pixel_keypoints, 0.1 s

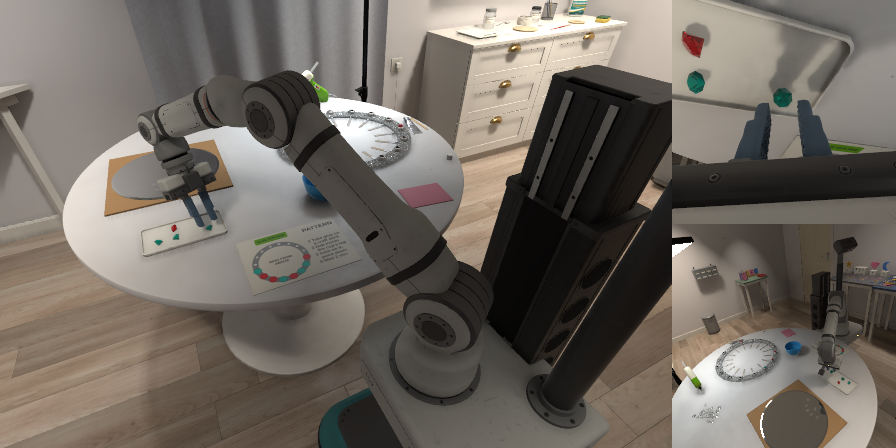R -307 -13 871, 32 88 35, 68 -47 56, 24. Base. Camera 557, -2 -79 -62

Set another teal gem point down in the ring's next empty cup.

R349424507363500506379488505 B500500500
